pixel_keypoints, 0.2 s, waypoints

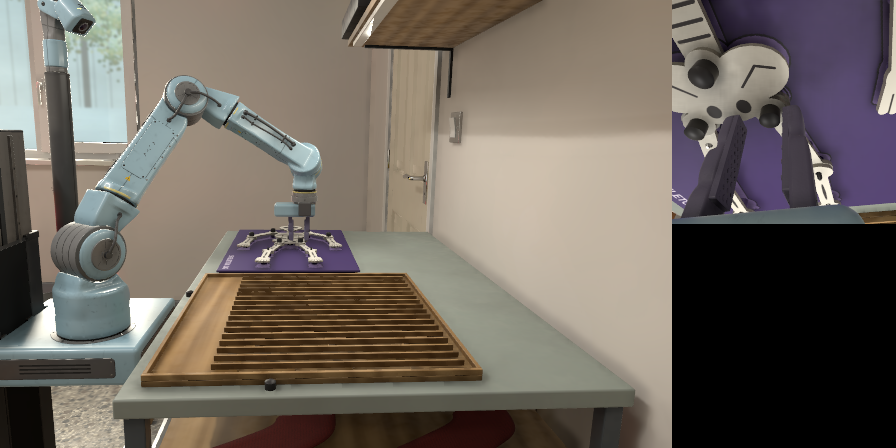R -84 31 1352, -2 98 18, 100 1 8, 28. Base. Camera 1173, 2 -98 -18

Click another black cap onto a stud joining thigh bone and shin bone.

R467440495457508495475508496
